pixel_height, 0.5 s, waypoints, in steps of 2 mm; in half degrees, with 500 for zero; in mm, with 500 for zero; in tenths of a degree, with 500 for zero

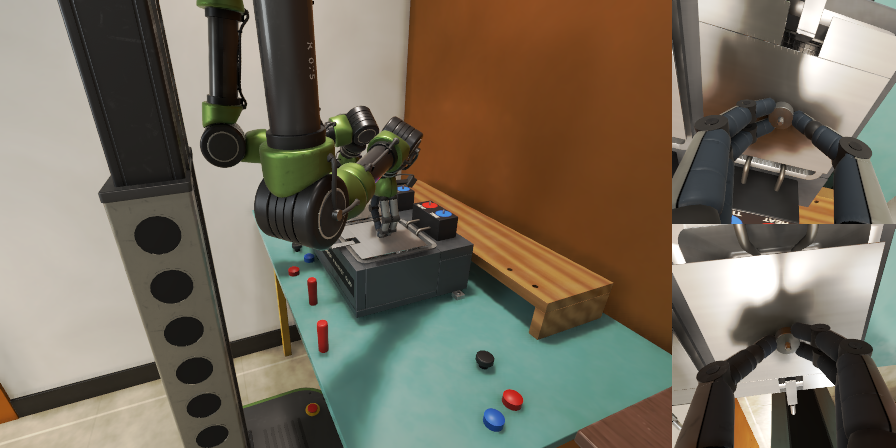R 102 389 791, -1 100 -8, 34 -7 -94, 15, tips 0 -15 144, 12 15 146, -12 18 146. L 32 390 977, 2 100 -6, -50 6 86, 15, tips 0 15 144, 12 -17 146, -12 -16 146. Base. Camera 1321, -1 43 90, 100 3 0

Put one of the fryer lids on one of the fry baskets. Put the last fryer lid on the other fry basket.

R380230462500500500501t500498500i500502500m500502500 L349203462500500500501t500502500i500498500m500498500 B500500500
